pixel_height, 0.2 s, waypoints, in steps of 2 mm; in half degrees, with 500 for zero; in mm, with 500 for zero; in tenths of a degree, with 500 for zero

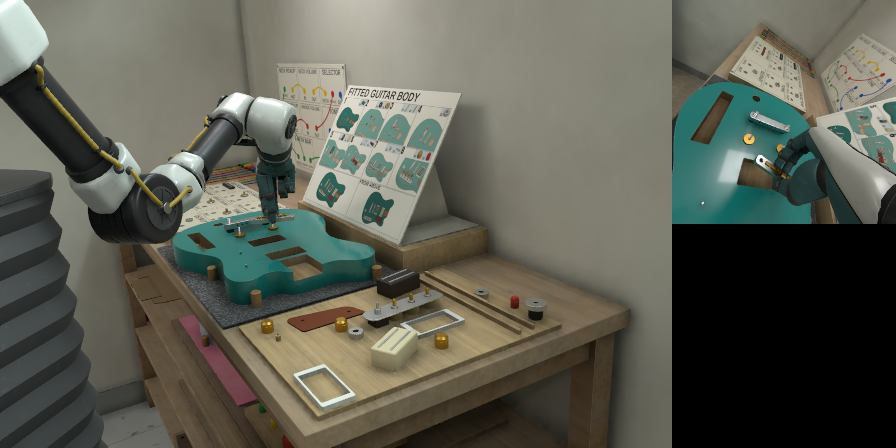R -152 330 1150, 0 100 0, -17 0 99, 9, tips 15 35 124, 23 59 125, 6 58 125, -10 43 55, -22 42 51. Base. Camera 1272, -2 30 95, 100 7 0

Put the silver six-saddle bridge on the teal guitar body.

R255212468501467501491t502520492i498491497m499490495r500500500l500500500 B500500500
